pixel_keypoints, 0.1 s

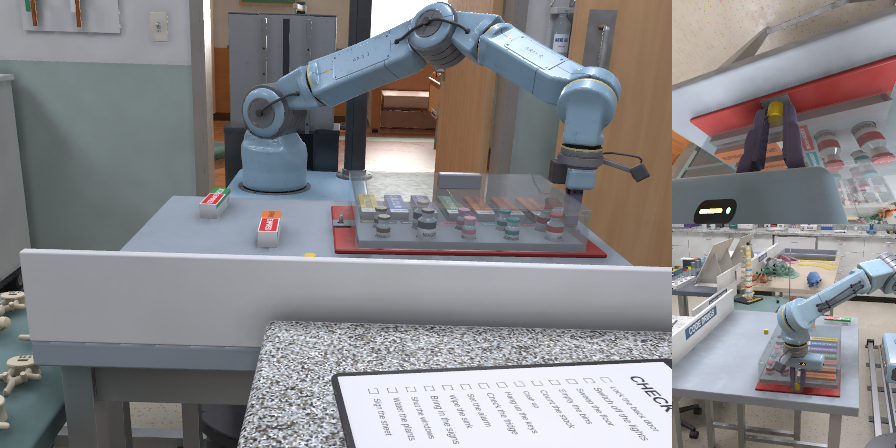R 391 -11 1068, -3 95 30, -9 30 -95, 16. Base. Camera 1189, 3 -95 -30

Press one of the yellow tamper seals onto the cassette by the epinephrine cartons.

R743382500731485496735492504 B500500500
